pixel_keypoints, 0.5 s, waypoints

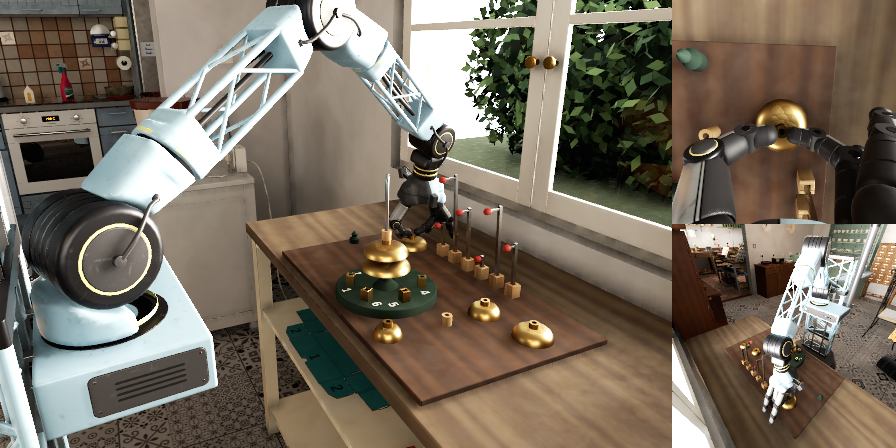R 203 27 1359, -8 83 55, 92 -15 36, 10, tips 0 -20 158, 30 114 166, 0 13 161, -30 108 170. Base. Camera 529, -2 -94 -33

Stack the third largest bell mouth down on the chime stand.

R583451498572511500579510497t500510495i500488507m500485492r500490505 B500500500
